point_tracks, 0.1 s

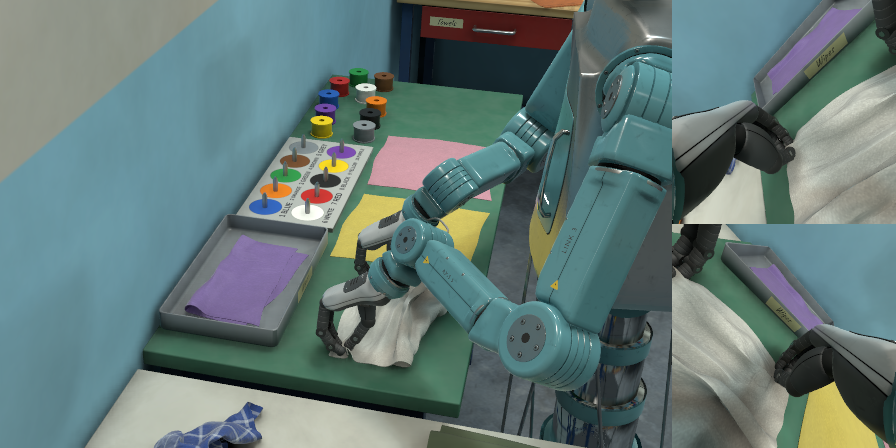R 72 97 1662, -2 85 53, -97 -15 21, 0, tips 17 45 120, 21 59 123, 4 51 123. L 14 185 1502, -4 88 47, 98 12 -14, 0, tips 16 -42 121, 21 -59 124, 5 -52 124. Base. Camera 917, 2 -87 -49
0: (380.6, 219.7, 1.598)
1: (383.2, 281.0, 1.660)
2: (371.7, 279.0, 1.664)
3: (0.017, 0.045, 0.120)
4: (0.021, 0.059, 0.123)
5: (0.004, 0.051, 0.123)
10: (348.0, 276.3, 1.446)
11: (350.8, 344.4, 1.501)
12: (338.0, 342.6, 1.504)
13: (0.016, -0.042, 0.121)
14: (0.021, -0.059, 0.124)
15: (0.005, -0.052, 0.124)
base: (0.000, 0.000, 0.000)

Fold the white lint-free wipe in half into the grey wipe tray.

0: (381.8, 222.5, 1.601)
1: (386.2, 283.6, 1.662)
2: (373.0, 281.5, 1.667)
3: (0.016, 0.035, 0.125)
4: (0.022, 0.066, 0.125)
5: (0.004, 0.053, 0.125)
10: (349.7, 280.0, 1.449)
11: (353.7, 348.2, 1.502)
12: (340.9, 346.5, 1.505)
13: (0.016, -0.048, 0.119)
14: (0.020, -0.049, 0.122)
15: (0.005, -0.047, 0.122)
